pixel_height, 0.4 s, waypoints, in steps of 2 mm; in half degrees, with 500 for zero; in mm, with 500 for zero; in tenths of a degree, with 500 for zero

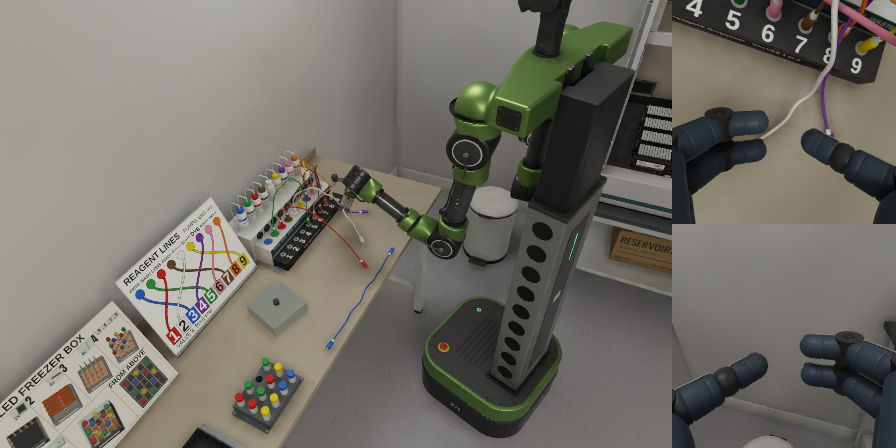R 739 1191 1934, 22 6 97, 97 -8 -21, 22, tips 0 -20 130, 12 19 131, -12 19 131. L -50 1188 1445, -30 92 26, 32 -16 94, 23, tips 0 21 130, 12 -19 131, -12 -19 131. Base. Camera 2121, -5 67 74, 100 7 0

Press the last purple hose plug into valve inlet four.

R526120465500500500501t500500500i500500500m500500500 L361197440476460452499t500500500i500500500m500500500 B500500500
